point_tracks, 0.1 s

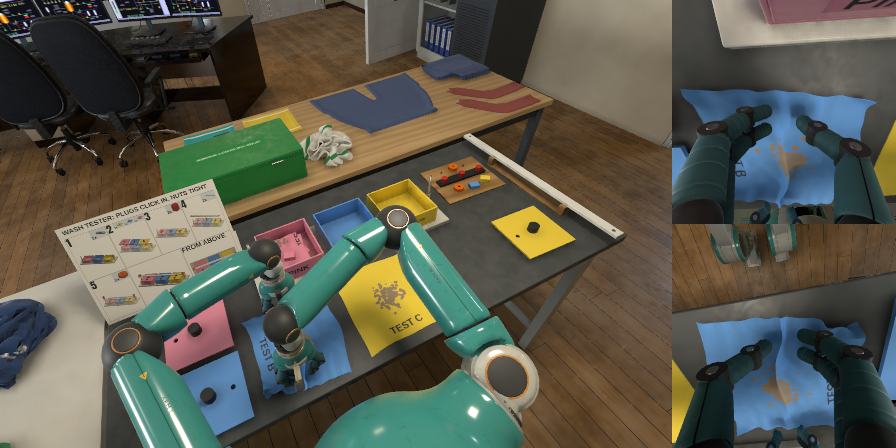R -80 353 803, 9 70 71, -95 28 -16, 27, tips 0 -22 145, 12 22 146, -12 22 146. L -138 231 931, 9 70 71, 94 -29 16, 26, tips 0 22 145, 12 -21 146, -12 -21 147. Base. Camera 850, -9 -70 -71
0: (292.2, 350.1, 0.718)
1: (310.8, 368.7, 0.807)
2: (291.7, 375.8, 0.800)
3: (0.000, -0.022, 0.145)
4: (0.012, 0.022, 0.146)
5: (-0.012, 0.022, 0.146)
10: (275.0, 282.3, 0.846)
11: (292.5, 304.6, 0.935)
12: (276.4, 310.0, 0.928)
13: (0.000, 0.022, 0.145)
14: (0.012, -0.021, 0.146)
15: (-0.012, -0.021, 0.147)
base: (0.000, 0.000, 0.000)

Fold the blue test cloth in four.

0: (292.8, 351.5, 0.723)
1: (311.3, 369.8, 0.812)
2: (292.1, 376.9, 0.804)
3: (0.000, -0.023, 0.146)
4: (0.012, 0.022, 0.147)
5: (-0.012, 0.022, 0.147)
10: (275.6, 283.9, 0.851)
11: (293.0, 305.9, 0.940)
12: (276.9, 311.3, 0.933)
13: (0.000, 0.021, 0.145)
15: (-0.012, -0.020, 0.146)
